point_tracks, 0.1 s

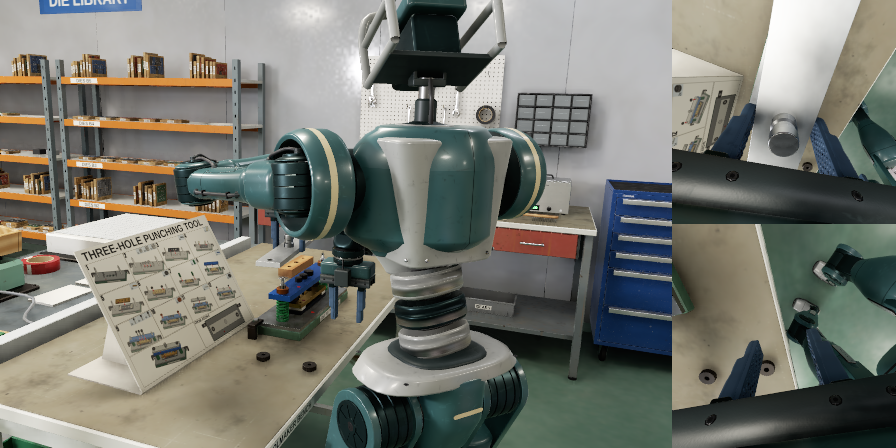R 24 199 1263, -2 98 21, 94 9 -33, 48. L -117 54 1437, -2 98 21, 97 7 -23, 58. Base. Camera 561, 2 -98 -21
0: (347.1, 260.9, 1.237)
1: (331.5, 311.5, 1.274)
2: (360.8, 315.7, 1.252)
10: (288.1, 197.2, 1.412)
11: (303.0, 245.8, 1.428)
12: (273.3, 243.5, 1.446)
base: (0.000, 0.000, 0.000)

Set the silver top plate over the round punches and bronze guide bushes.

0: (327.6, 276.6, 1.209)
1: (311.0, 328.4, 1.241)
2: (341.7, 332.0, 1.227)
10: (298.2, 200.9, 1.455)
11: (310.6, 248.1, 1.471)
12: (286.0, 245.6, 1.491)
